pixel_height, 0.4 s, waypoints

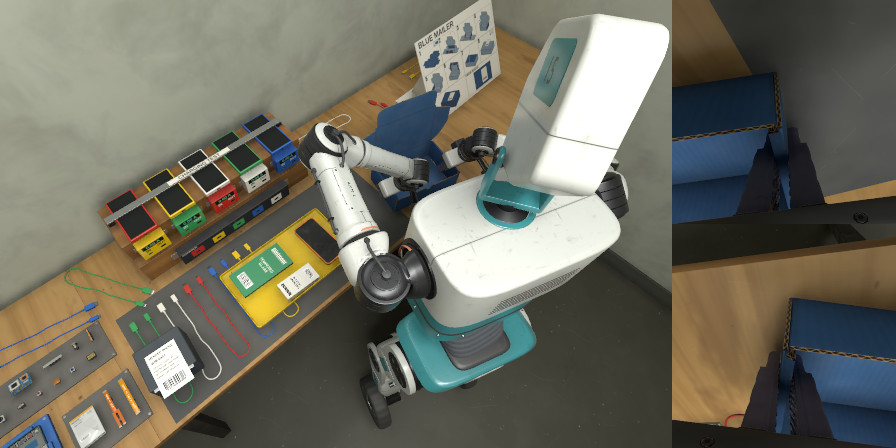R 349 1025 846, -16 90 40, -91 3 -42, 10. L 147 1025 746, -21 89 41, -89 0 -45, 9. Base. Camera 1049, -1 85 52, 100 1 0

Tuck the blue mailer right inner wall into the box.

R444165027499500501494 L384191025500499501491 B500500500
